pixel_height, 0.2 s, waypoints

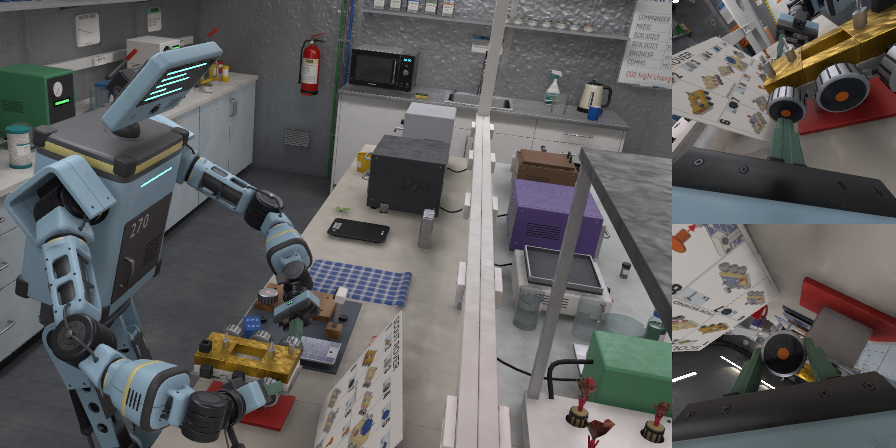R -70 835 1134, 46 32 83, -75 65 16, 54. L -20 838 1343, 5 32 -95, -74 65 17, 0. Base. Camera 953, 3 37 93, 100 -9 0

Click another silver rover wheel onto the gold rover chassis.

R264393118501499501511 L295341115500500500501 B500500500
